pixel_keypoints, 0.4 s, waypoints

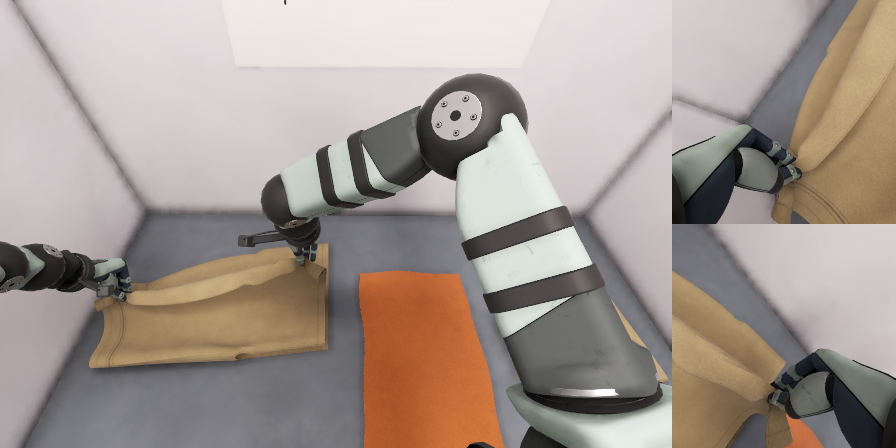R -70 68 670, 0 79 61, 2 -61 79, 0, tips 12 32 104, 18 42 106, 4 43 105, -10 39 103. L -436 143 675, -1 79 62, -2 62 -79, 0, tips 14 -32 104, 18 -43 106, 4 -41 104, -11 -38 102. Base. Head -17 49. Camera 1523, 0 -66 -75

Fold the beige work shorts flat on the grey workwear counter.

R463474567465549554466540554t507540474i497474485m501487493r500500500 L271534538292605528296594528t505460474i496526485m501510493r500499500 B500500500 E500500
